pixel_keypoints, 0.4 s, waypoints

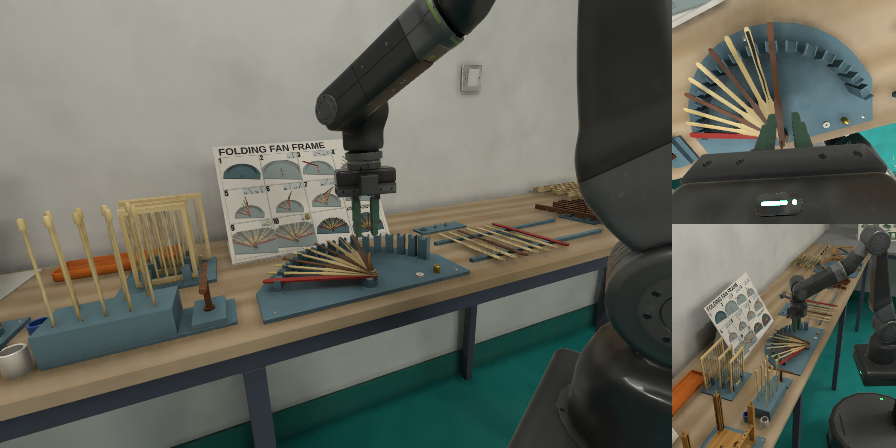R 60 11 625, 6 96 28, 99 -9 10, 21. Base. Camera 266, -6 -96 -27

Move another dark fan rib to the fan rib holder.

R522436509514527507534524507 B500500500
